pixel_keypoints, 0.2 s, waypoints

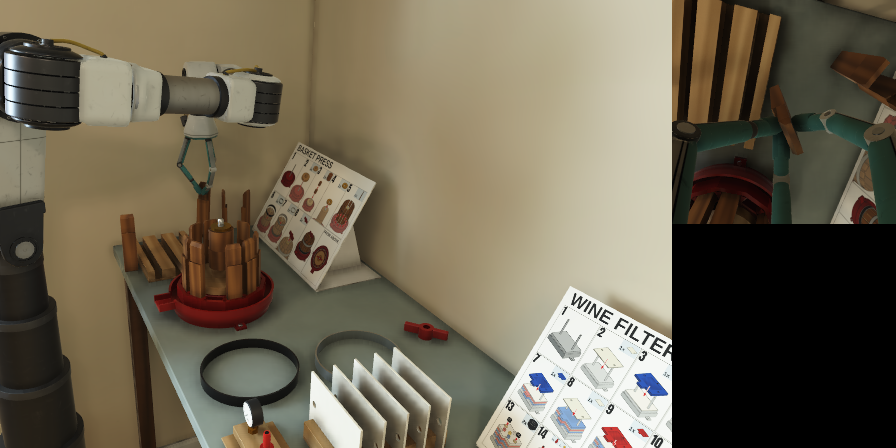R -350 -88 1503, -5 93 37, 97 -4 23, 4, tips 0 -7 198, 10 8 200, -6 0 197. Base. Camera 674, 6 -93 -37

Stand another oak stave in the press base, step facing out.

R354366458353436461359437457t500508497i485485493m512502497
